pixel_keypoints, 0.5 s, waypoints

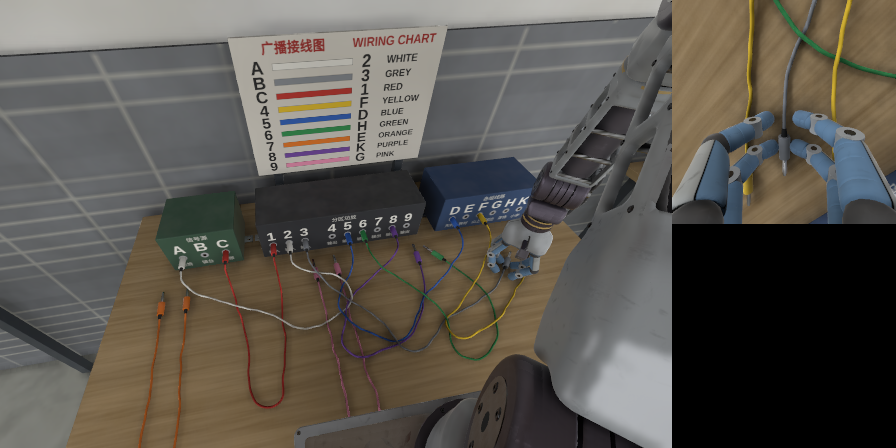R 421 106 757, -2 71 70, -84 -40 37, 20, tips 18 -18 146, 18 18 146, -18 14 145, -18 -14 145. Base. Head -10 47. Camera 637, 0 -69 -73

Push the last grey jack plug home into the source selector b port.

R689513503673567505661560500t500507500i500495500m500500502r500500502 B500500500
